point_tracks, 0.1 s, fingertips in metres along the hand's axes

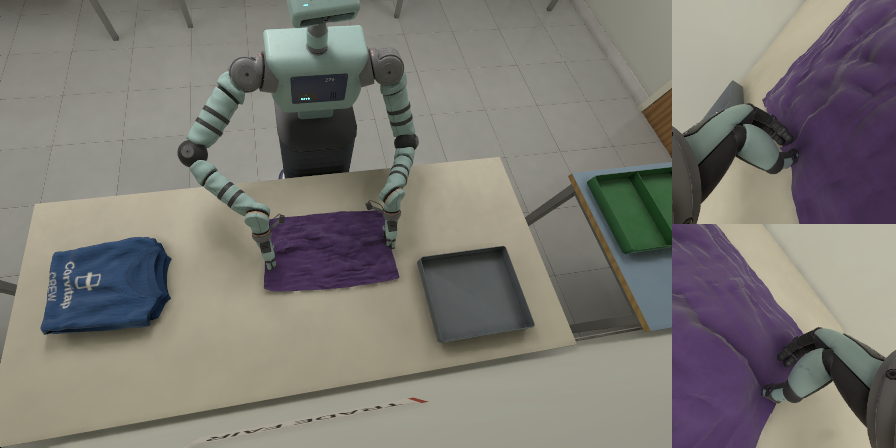R -235 130 1226, -5 41 91, 21 90 -39, 38, tips 13 12 105, 18 63 105, 3 63 105. L 193 62 1288, -6 42 91, -21 -89 40, 14, tips 13 -28 102, 18 -52 103, 3 -59 104. Base. Camera 1202, 6 -40 -92
0: (266.5, 247.3, 1.116)
1: (269.8, 251.1, 1.237)
2: (271.9, 266.0, 1.215)
3 thumb: (0.013, 0.012, 0.105)
4 index: (0.018, 0.063, 0.105)
5 middle: (0.003, 0.063, 0.105)
10: (391.8, 226.4, 1.179)
11: (384.0, 235.0, 1.295)
12: (386.4, 243.1, 1.281)
13 thumb: (0.013, -0.028, 0.102)
14 index: (0.018, -0.052, 0.103)
15 middle: (0.003, -0.059, 0.104)
base: (0.000, 0.000, 0.000)

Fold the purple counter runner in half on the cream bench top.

0: (266.4, 247.5, 1.120)
1: (269.6, 251.2, 1.241)
2: (271.8, 266.5, 1.218)
3 thumb: (0.013, 0.013, 0.105)
4 index: (0.018, 0.066, 0.105)
5 middle: (0.003, 0.065, 0.105)
10: (391.7, 226.5, 1.180)
11: (383.8, 234.5, 1.297)
12: (386.5, 243.8, 1.281)
13 thumb: (0.013, -0.024, 0.103)
14 index: (0.018, -0.054, 0.105)
15 middle: (0.003, -0.057, 0.105)
